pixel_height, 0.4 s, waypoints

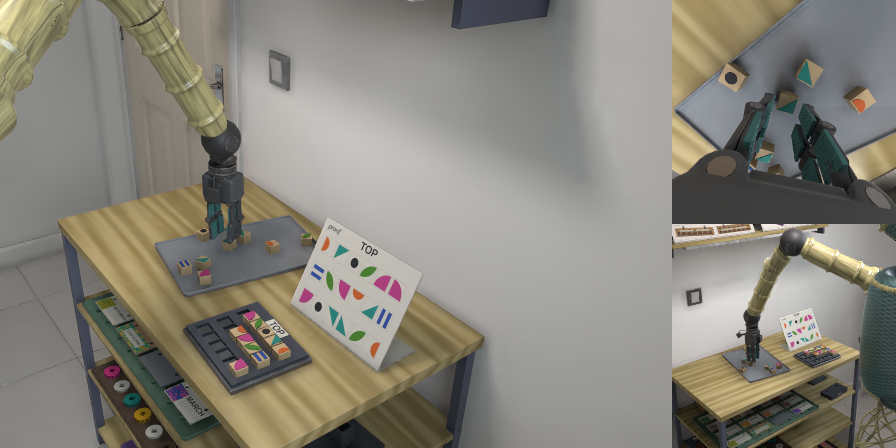R -227 766 1369, 0 100 1, 93 0 -37, 34. Base. Camera 825, 2 47 88, 100 -4 0

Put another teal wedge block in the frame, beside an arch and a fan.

R225240033500499500500 B500500500
